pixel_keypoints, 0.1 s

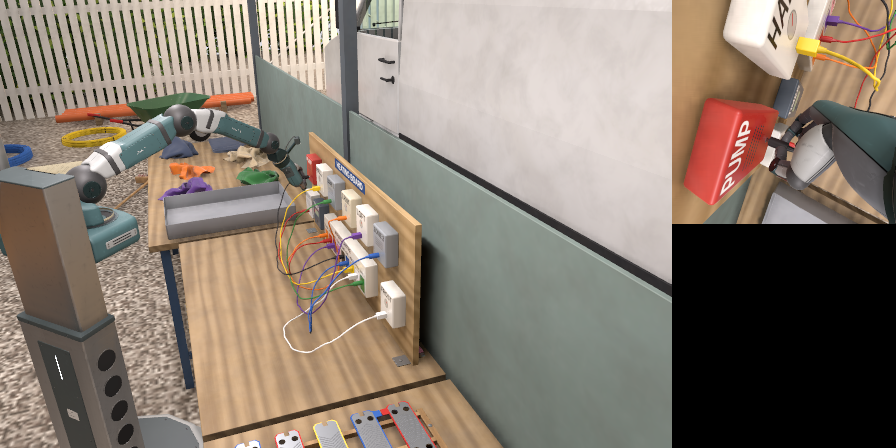R -125 -177 2126, 33 4 94, 28 95 -13, 2, tips 19 34 106, 18 58 108, 6 45 63. Base. Camera 964, -4 -91 -40

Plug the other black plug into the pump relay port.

R451423498462430498463433499t501508496i502489494m500500500 B500500500
